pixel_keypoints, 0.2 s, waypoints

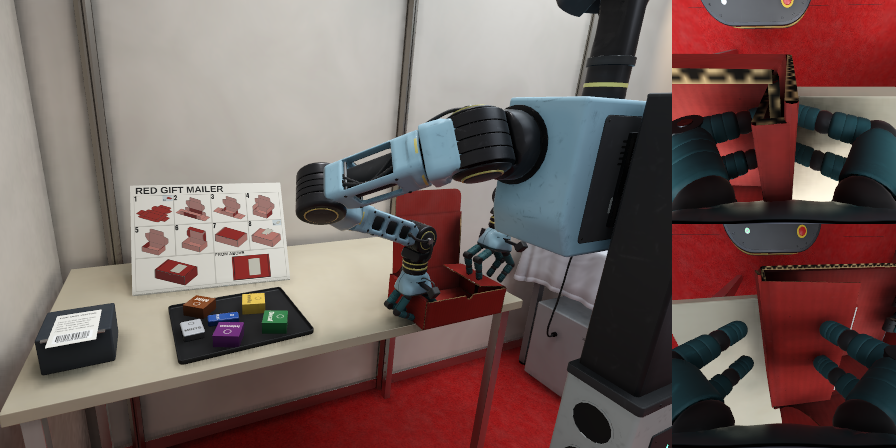R 395 142 1035, -23 95 18, -89 -13 -44, 60, tips 19 -38 120, 19 38 120, -19 36 120, -19 -38 120. L 186 239 968, -1 95 30, -92 11 -38, 4, tips 19 10 106, 19 -10 105, -19 -9 105, -19 10 104. Base. Camera 1273, 4 -96 -28

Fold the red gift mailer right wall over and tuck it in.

R650530495653591504629595503t500500500i500501500m500505501r500500500 L576578502570645503575643500t500496498i500506496m500507496r500492497 B500500500
